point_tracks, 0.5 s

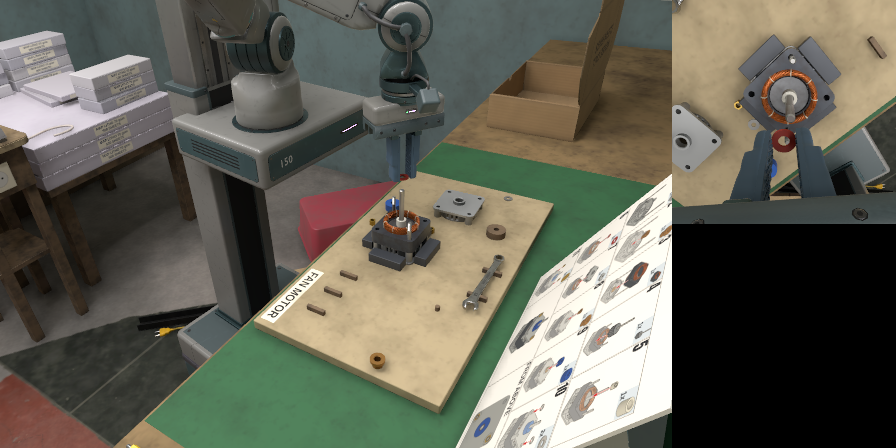R 104 -83 818, 6 83 55, -94 24 -25, 17. Camera 545, -5 -83 -55
0: (402.7, 95.8, 0.752)
1: (412.4, 167.6, 0.823)
2: (390.9, 172.5, 0.813)

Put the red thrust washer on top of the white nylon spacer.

0: (402.9, 100.7, 0.752)
1: (411.9, 172.3, 0.822)
2: (391.6, 176.9, 0.814)
